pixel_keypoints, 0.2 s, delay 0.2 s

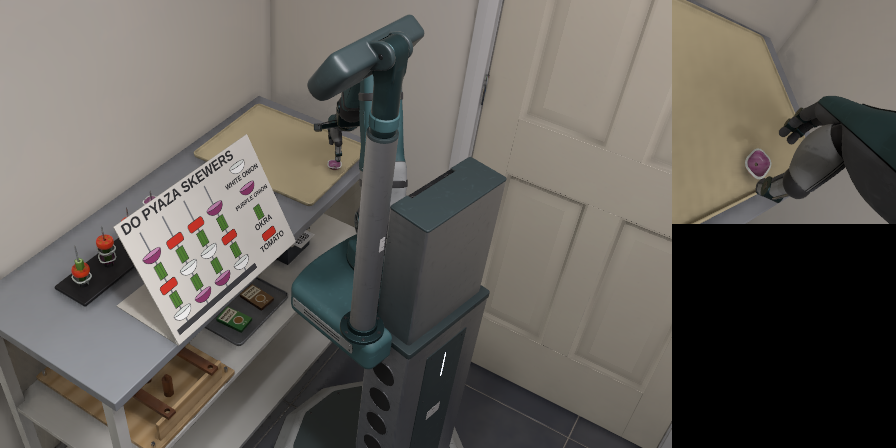R -1 -207 2161, -5 75 66, -15 -66 74, 62, tips 15 8 124, 21 85 125, 4 85 125. Base. Camera 1345, 5 -75 -66

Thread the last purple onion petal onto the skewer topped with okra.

R501342507500407508497385505t500500500i500500500m500500500 B500500500
